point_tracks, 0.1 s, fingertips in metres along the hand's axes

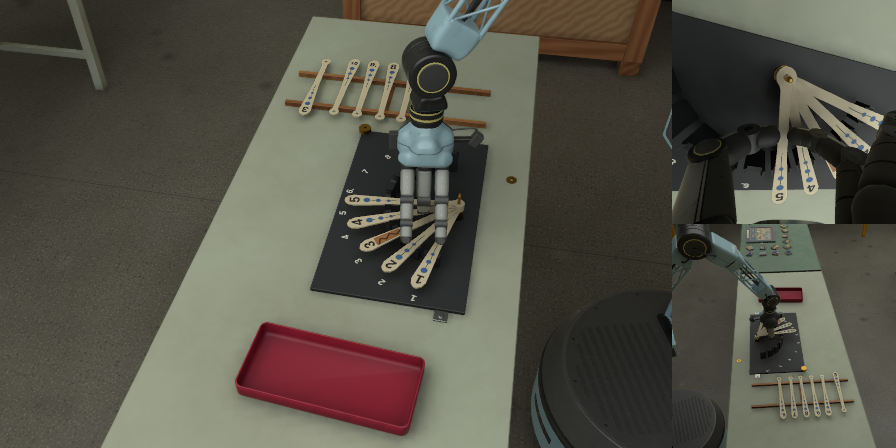R 165 -42 1396, 4 80 60, -9 61 -79, 7, tips 0 -17 158, 30 125 157, 0 14 160, -30 124 157. Camera 1008, -4 -70 -71
0: (424.1, 146.8, 1.324)
1: (421.6, 196.8, 1.407)
2: (421.8, 205.2, 1.385)
3 thumb: (0.000, -0.017, 0.158)
4 index: (0.030, 0.125, 0.157)
5 middle: (0.000, 0.014, 0.160)
6 ring: (-0.030, 0.124, 0.157)

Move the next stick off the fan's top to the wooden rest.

0: (424.0, 146.7, 1.324)
1: (421.5, 197.8, 1.404)
2: (421.6, 203.9, 1.388)
3 thumb: (0.000, -0.013, 0.158)
5 middle: (0.000, 0.011, 0.160)
